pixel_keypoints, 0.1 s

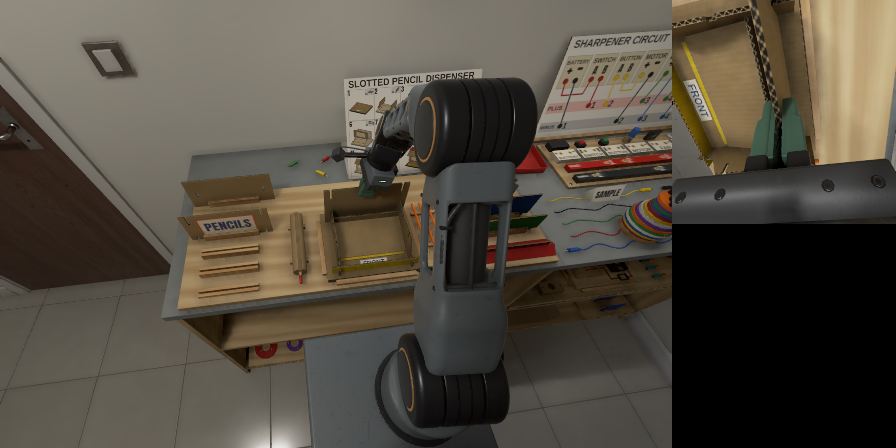R 77 -86 793, -25 58 77, -13 -81 57, 3. Base. Head -8 55. Camera 753, 0 -57 -82

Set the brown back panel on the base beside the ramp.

R546397500530456496528442504 B500500500 E500500
